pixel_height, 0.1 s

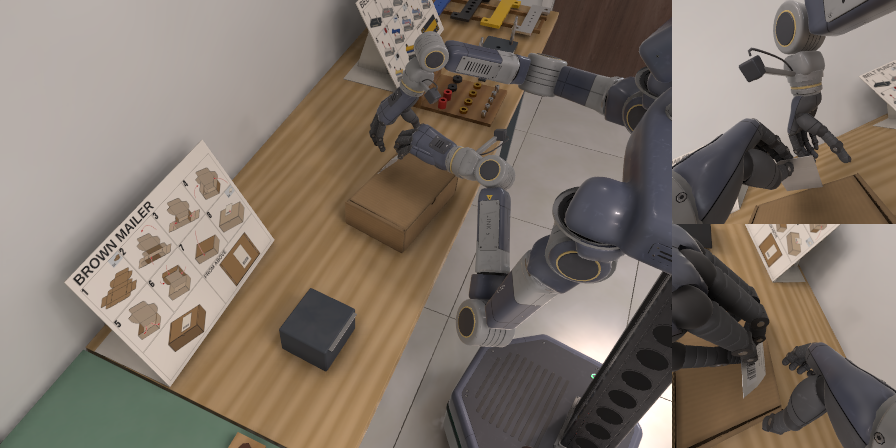R 143 918 1115, 25 97 4, -96 26 -13, 80, tips 15 -1 125, 21 94 125, 4 94 126, -12 95 121, -26 92 108. L 156 873 1037, -42 70 57, 66 67 -34, 0, tips 15 -41 124, 21 -52 125, 4 -56 125, -12 -59 121, -27 -50 109. Base. Camera 1063, -1 74 67, 100 2 0

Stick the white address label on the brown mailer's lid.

R399139144500500500499t500500500i500500501m500500500r500500500l499504498 L409146189500500500501t500497499i500504498m500501499l500500500 B500500500
